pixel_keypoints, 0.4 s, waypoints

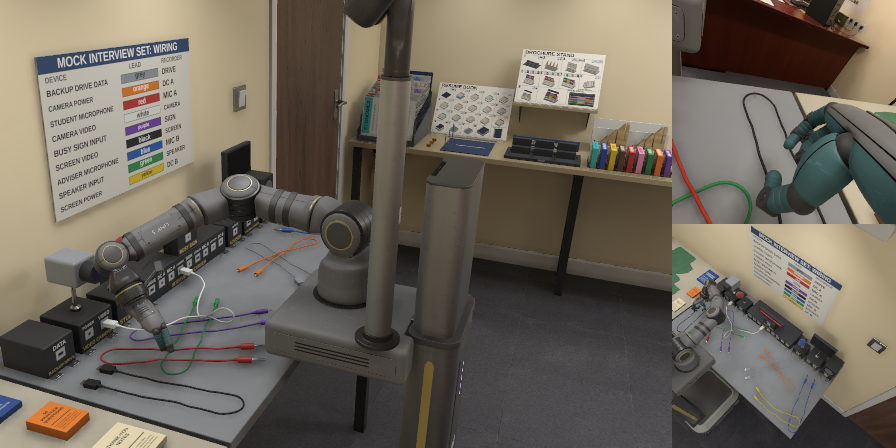R -347 254 1325, 26 82 51, 51 33 -80, 17, tips 14 19 91, 14 60 92, 6 37 62. Base. Camera 806, 4 -93 -36

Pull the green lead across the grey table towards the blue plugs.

R302633508323693505327703508t500500500i500500500m500500499
